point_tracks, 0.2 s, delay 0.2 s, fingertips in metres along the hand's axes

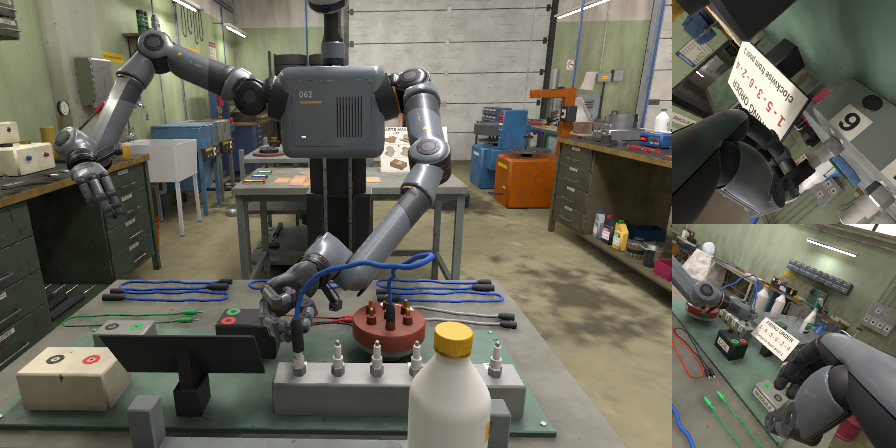R -504 -30 1010, 38 92 7, 41 -10 -91, 24, tips 17 27 124, 25 67 124, 6 67 124, -13 40 67. L -62 155 667, 28 31 -91, 95 -19 22, 7, tips 16 -35 123, 25 -59 124, 6 -57 124, -14 -43 56. Base. Camera 473, -1 -96 -28
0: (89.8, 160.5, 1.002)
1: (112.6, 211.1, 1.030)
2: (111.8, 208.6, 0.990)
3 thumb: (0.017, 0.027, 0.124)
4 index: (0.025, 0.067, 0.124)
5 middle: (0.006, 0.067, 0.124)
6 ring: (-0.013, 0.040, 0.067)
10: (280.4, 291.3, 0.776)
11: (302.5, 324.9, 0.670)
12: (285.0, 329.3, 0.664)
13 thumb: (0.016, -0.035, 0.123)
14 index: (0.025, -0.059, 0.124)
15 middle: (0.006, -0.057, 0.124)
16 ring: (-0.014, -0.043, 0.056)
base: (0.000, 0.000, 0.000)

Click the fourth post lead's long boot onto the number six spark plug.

0: (89.7, 160.6, 1.001)
1: (112.5, 211.2, 1.029)
2: (111.7, 208.8, 0.990)
6 ring: (-0.013, 0.040, 0.066)
10: (280.8, 290.9, 0.776)
11: (303.1, 324.8, 0.670)
12: (285.4, 329.3, 0.663)
13 thumb: (0.016, -0.034, 0.123)
14 index: (0.025, -0.060, 0.124)
15 middle: (0.006, -0.059, 0.124)
